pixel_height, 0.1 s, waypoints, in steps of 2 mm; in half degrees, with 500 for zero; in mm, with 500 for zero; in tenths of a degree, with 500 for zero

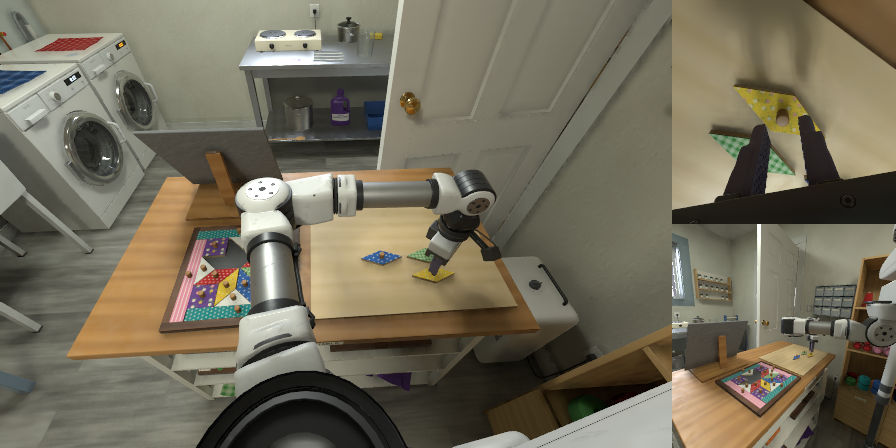R 242 556 379, 0 100 -1, -66 -1 -75, 26. Base. Camera 1434, 0 74 68, 100 0 0

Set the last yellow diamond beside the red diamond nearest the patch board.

R437264437500500500500 B500500500
